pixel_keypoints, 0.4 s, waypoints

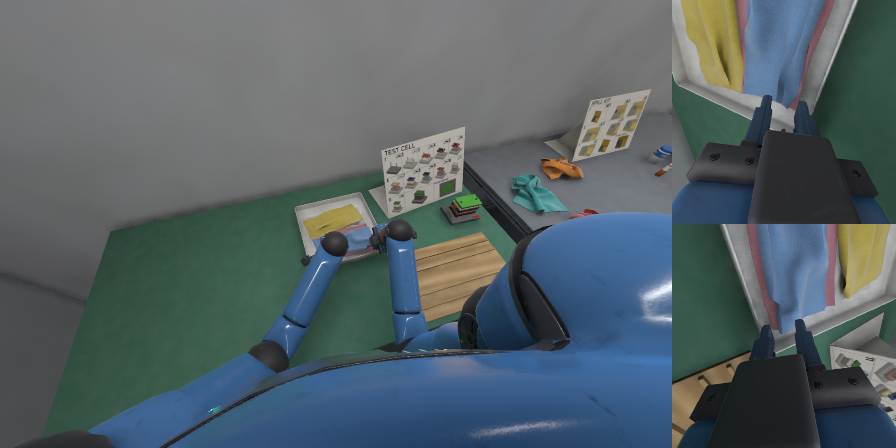R 152 69 858, -12 21 97, -27 -95 17, 29. L -29 105 830, -12 22 97, 27 95 -18, 31. Base. Head -17 54. Camera 1613, 0 -58 -81

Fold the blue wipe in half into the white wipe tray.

R554514458546538457540513466 L490539448491560449485534457 E500500
